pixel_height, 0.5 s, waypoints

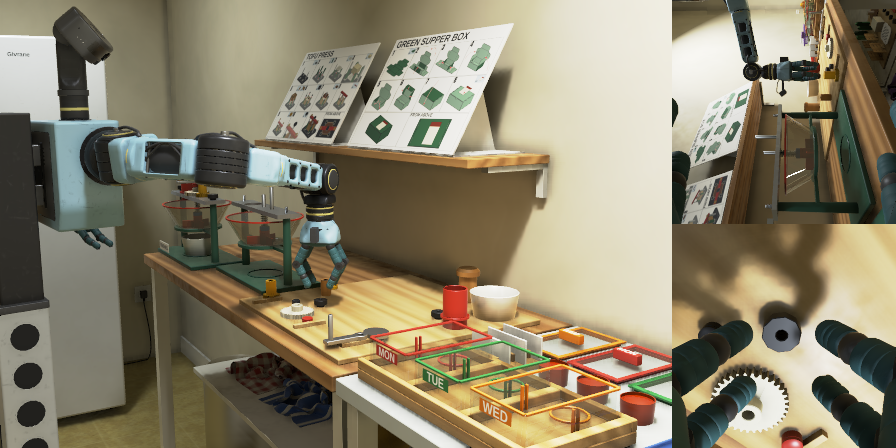R -37 377 1553, 0 100 0, 97 0 -26, 33, tips 19 -25 131, 19 25 131, -19 25 131, -19 -25 131. L -621 293 1902, 73 -3 -68, 4 100 0, 112, tips 19 66 131, 19 -66 131, -19 -66 131, -19 66 131. Base. Camera 448, 0 16 99, 100 1 0

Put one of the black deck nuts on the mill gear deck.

R319298028499501501501t500500500i500500501m500500501r500500500 L099219155500500500500
